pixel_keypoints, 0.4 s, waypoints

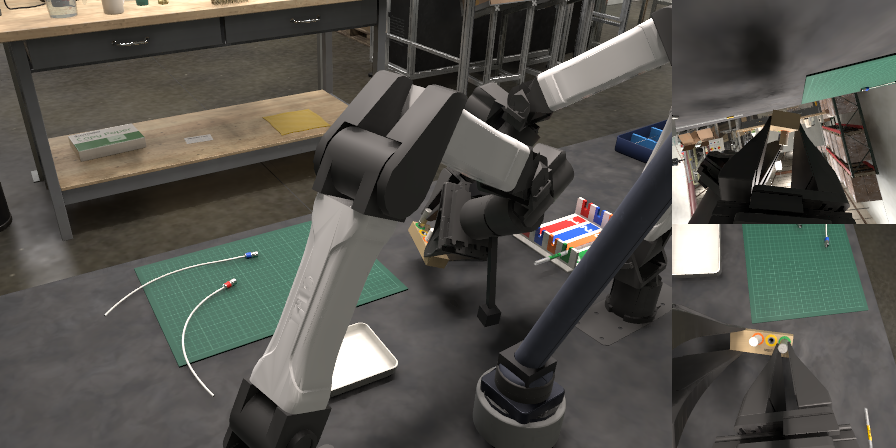R 148 -18 998, -61 75 25, -48 -60 64, 11. L 154 46 955, -39 11 91, -91 -20 -37, 31. Camera 581, -1 -86 -51

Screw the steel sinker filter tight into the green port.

R643392499601495495584468505 L649535500589541502612548498
